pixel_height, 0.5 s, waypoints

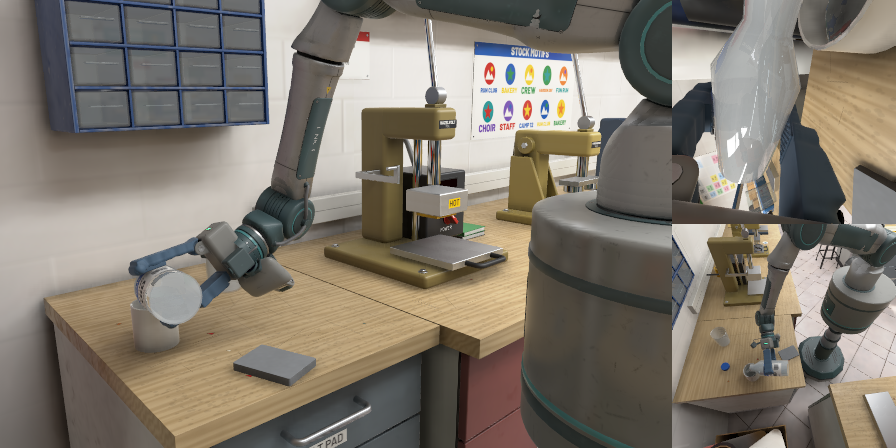R -241 295 730, -62 47 -63, 50 85 13, 72. Camera 380, 0 22 98, 100 1 0

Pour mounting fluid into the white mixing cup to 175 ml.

R168312088497500498491
